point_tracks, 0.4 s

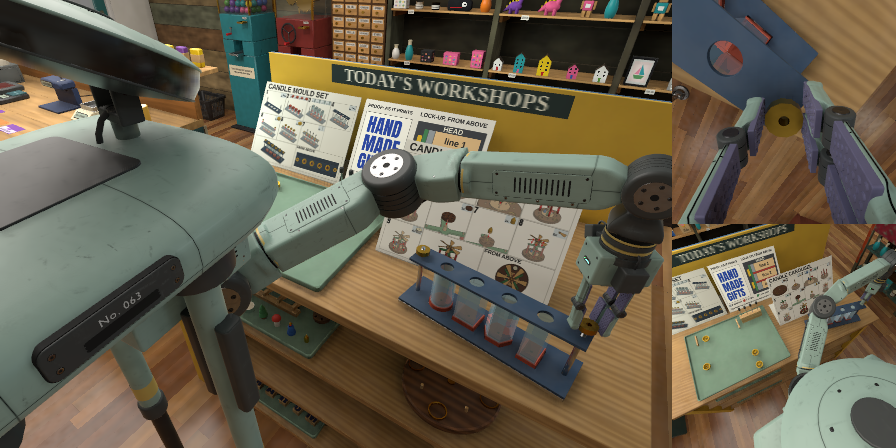R 416 155 644, 2 83 56, 100 3 -8, 29. Base. Camera 652, -2 -83 -56
0: (616.0, 260.7, 0.577)
1: (572.5, 316.7, 0.645)
2: (603.5, 318.2, 0.642)
base: (0.000, 0.000, 0.000)

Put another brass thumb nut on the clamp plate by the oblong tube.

0: (614.2, 264.6, 0.581)
1: (574.5, 320.0, 0.649)
2: (598.5, 321.2, 0.646)
